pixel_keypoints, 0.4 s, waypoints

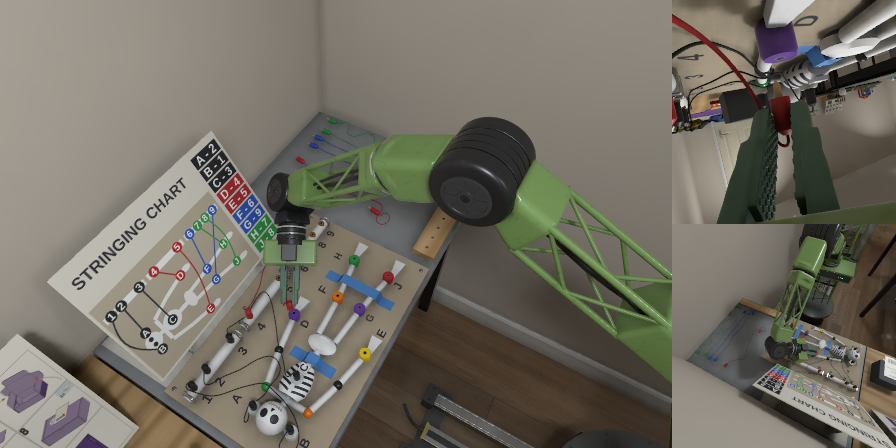R -98 174 1005, -1 99 -16, 100 1 -1, 12. Base. Camera 979, 0 -60 -80

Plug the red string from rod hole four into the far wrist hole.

R456538500450622505459622505 B500500500
